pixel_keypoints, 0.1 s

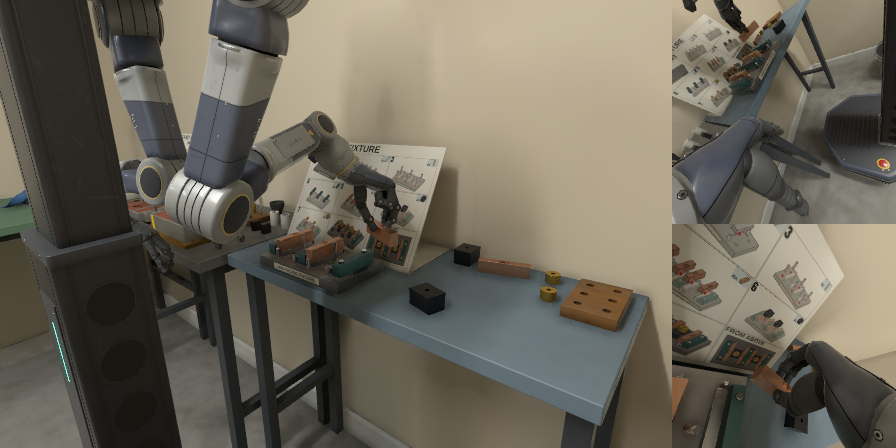R 93 0 871, 18 97 14, 92 -22 34, 13, tips 14 33 124, 23 60 125, 6 60 125, -10 43 56, -22 42 51. L -463 106 961, 4 95 30, -100 4 1, 96, tips 15 12 123, 21 -106 124, 4 -106 125, -13 -107 122, -28 -104 102. Base. Camera 1203, -4 -95 -30

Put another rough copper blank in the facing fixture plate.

R524413516527496517535494509t503529488i499487495m499486493r500500500l501499501 L296493500 B500500500
